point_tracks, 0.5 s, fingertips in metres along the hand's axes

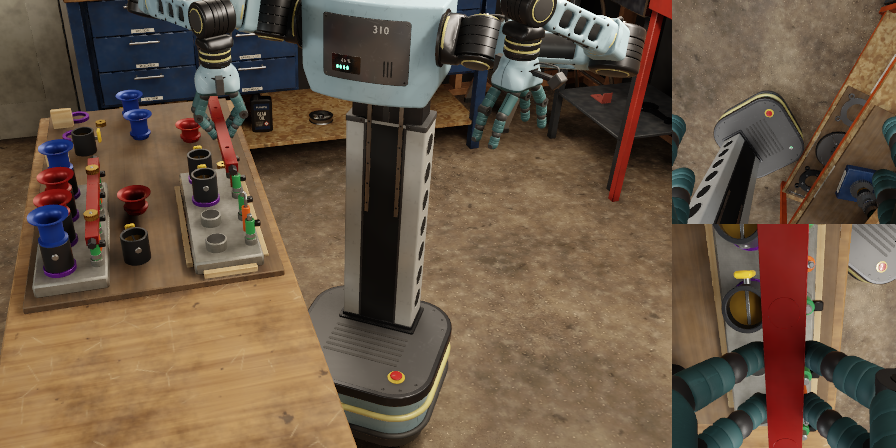R -227 -189 1471, -1 84 54, 97 -13 22, 15, tips 18 -15 129, 19 16 130, -19 16 130, -19 -15 130. L 309 -171 1322, -1 84 54, -77 34 -54, 112, tips 19 66 131, 19 -66 131, -19 -66 131, -19 66 131. Base. Camera 1702, 1 -84 -54
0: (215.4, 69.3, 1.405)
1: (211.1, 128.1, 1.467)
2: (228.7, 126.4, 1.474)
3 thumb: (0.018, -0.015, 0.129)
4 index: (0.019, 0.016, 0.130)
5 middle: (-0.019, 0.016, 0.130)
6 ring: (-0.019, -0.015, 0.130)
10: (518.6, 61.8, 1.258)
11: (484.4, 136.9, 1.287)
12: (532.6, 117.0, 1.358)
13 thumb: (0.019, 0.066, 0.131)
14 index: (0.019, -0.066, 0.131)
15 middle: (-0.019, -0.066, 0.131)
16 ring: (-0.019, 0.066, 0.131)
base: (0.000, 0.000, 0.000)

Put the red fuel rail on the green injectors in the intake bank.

0: (232.2, 102.4, 1.422)
1: (231.4, 159.0, 1.484)
2: (241.4, 157.8, 1.489)
3 thumb: (0.018, 0.016, 0.108)
4 index: (0.019, -0.029, 0.093)
5 middle: (-0.019, -0.030, 0.092)
6 ring: (-0.019, 0.031, 0.091)
10: (518.7, 61.7, 1.258)
11: (484.4, 136.8, 1.287)
12: (532.6, 116.9, 1.358)
